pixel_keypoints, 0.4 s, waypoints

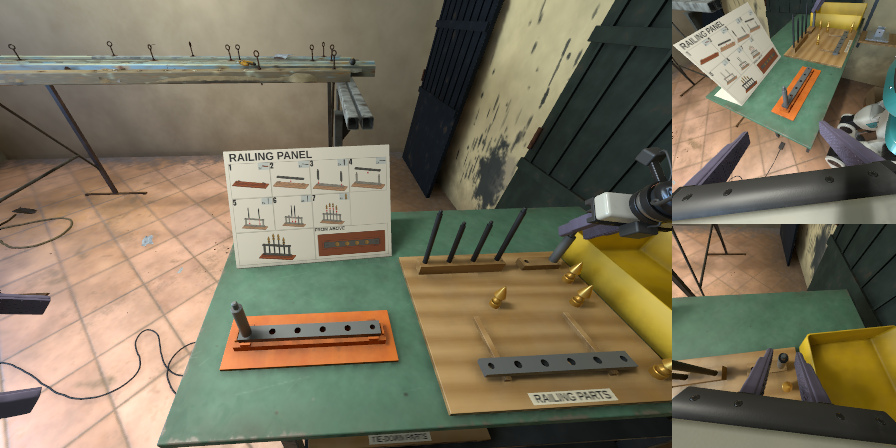R 563 19 607, 12 29 95, 98 13 -16, 40. L -353 140 297, 56 29 78, 61 49 -62, 128. Base. Camera 526, 0 -78 -63

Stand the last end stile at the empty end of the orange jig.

R773499549716517540742522540 L076700501 B500500500
